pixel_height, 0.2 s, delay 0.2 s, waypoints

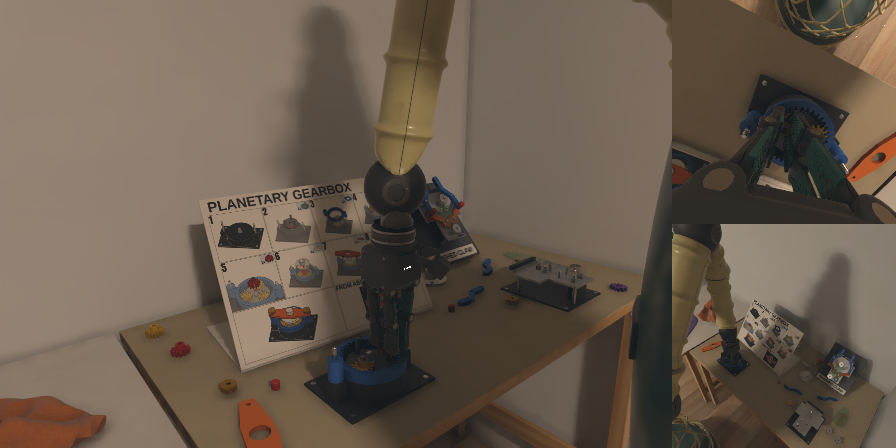R 70 352 652, -4 100 1, -72 -2 -69, 12. Base. Camera 431, -1 26 97, 100 3 0

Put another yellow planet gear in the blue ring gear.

R389336076500500500497 B500500500
